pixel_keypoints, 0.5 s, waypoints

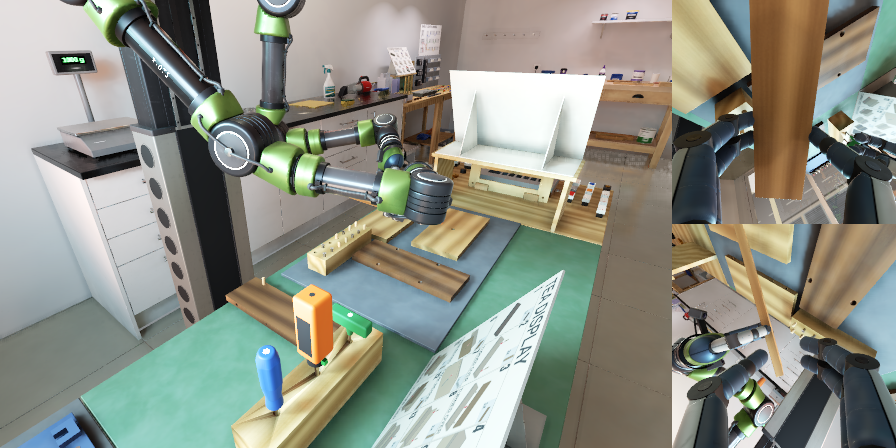R 141 -54 832, -17 24 96, -34 89 -29, 35, tips 0 -26 145, 12 25 147, -12 25 147. L 131 -63 959, -18 98 -10, 35 -3 -94, 53, tips 0 33 144, 12 -37 146, -12 -36 146. Base. Camera 534, -1 -89 -46

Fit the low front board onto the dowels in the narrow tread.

R578438500562448501555482499t500499500i500500500m500500500 L549402458538456438532467428t500458481i500541486m500540486 B500501500
